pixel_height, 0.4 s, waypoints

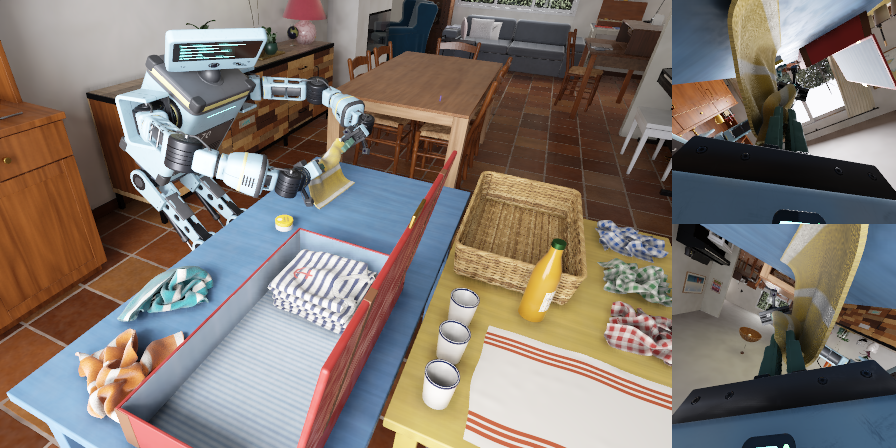R -31 609 1301, 42 16 89, -73 64 23, 8. L 54 609 1474, -44 17 -88, 63 -64 -44, 5. Base. Camera 740, 2 54 84, 100 -4 0

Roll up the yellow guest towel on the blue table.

R318167131515506531497 L342148131514494530499 B501500500
